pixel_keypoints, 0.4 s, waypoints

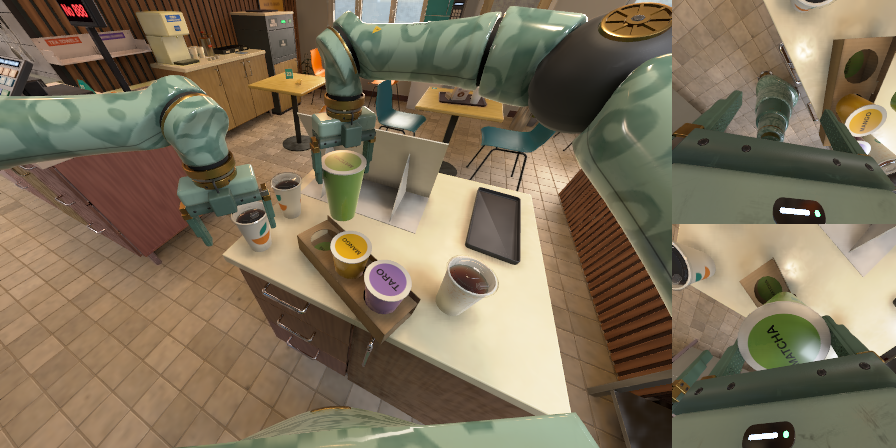R 15 -114 489, 0 70 71, 93 -27 26, 99. L -185 11 436, 1 70 71, 93 -28 25, 110. Base. Camera 564, 0 -70 -71

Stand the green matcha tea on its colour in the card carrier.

R482380596462460584507444577 L330427453400494464326523459 B500500500
